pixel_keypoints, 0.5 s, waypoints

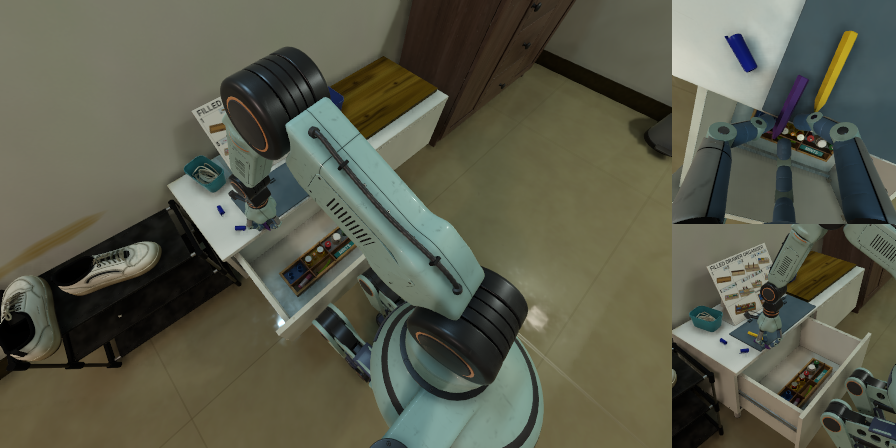R -231 -4 867, -8 41 91, 80 -52 31, 27, tips 0 -21 147, 19 10 146, -19 11 147. Base. Camera 1048, 0 -46 -89

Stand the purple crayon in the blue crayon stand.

R442507485429508485440505487t500500500i500500500m500500500 B500500500
